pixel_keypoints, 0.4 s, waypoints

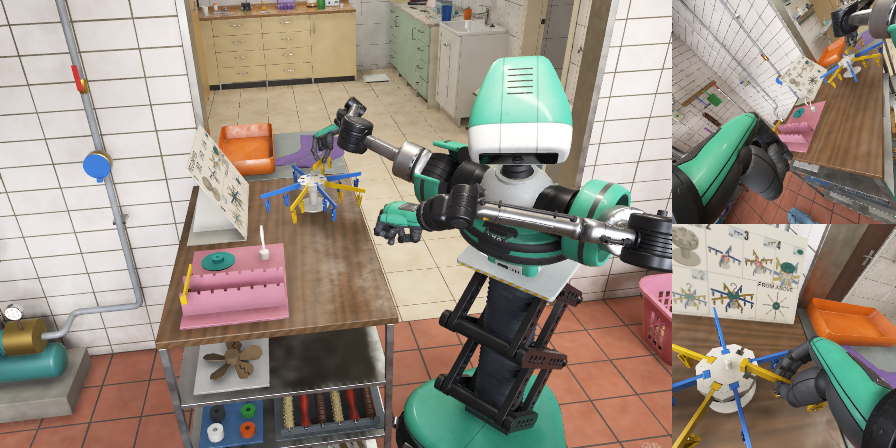R -53 -235 1970, -9 98 19, -94 -15 31, 2, tips 15 39 124, 23 56 125, 7 56 125, -10 43 55, -22 42 51. L 118 36 1148, -23 70 68, 70 60 -38, 0, tips 21 -44 80, 17 -48 124, 6 -44 74, -10 -40 66, -22 -39 60. Base. Camera 907, -4 -87 -49

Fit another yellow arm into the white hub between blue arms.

R489359506486408507484408505t501511496i499495498m500495498r500500500l501500500 L572463500t500500500i500499500m500501500r500500500l500500500 B500500500
